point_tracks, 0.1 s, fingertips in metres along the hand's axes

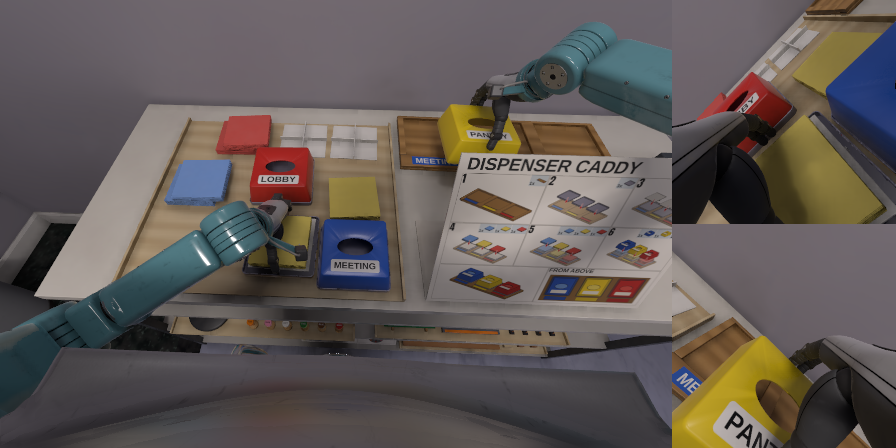R 323 -221 609, 0 51 86, 4 -86 51, 96, tips 16 -24 116, 21 113 120, 4 114 120. L -116 30 590, 0 54 84, -5 84 -54, 96, tips 14 27 114, 21 -121 114, 4 -122 115. Base. Camera 565, 0 -51 -86
0: (510.9, 69.3, 0.506)
1: (487.4, 141.6, 0.579)
2: (475.3, 106.3, 0.639)
3 thumb: (0.016, -0.024, 0.116)
4 index: (0.021, 0.113, 0.120)
5 middle: (0.004, 0.114, 0.120)
10: (269.9, 203.4, 0.489)
11: (276.4, 261.8, 0.559)
12: (284.8, 214.6, 0.622)
13 thumb: (0.014, 0.027, 0.114)
14 index: (0.021, -0.121, 0.114)
15 middle: (0.004, -0.122, 0.115)
base: (0.000, 0.000, 0.000)

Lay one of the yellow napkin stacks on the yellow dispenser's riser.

0: (511.0, 69.1, 0.506)
1: (487.5, 141.5, 0.579)
2: (475.3, 106.2, 0.638)
3 thumb: (0.015, -0.024, 0.116)
4 index: (0.021, 0.105, 0.123)
5 middle: (0.004, 0.112, 0.121)
10: (267.5, 196.8, 0.472)
11: (274.6, 257.8, 0.542)
12: (283.4, 209.7, 0.604)
13 thumb: (0.015, 0.028, 0.113)
14 index: (0.021, -0.122, 0.114)
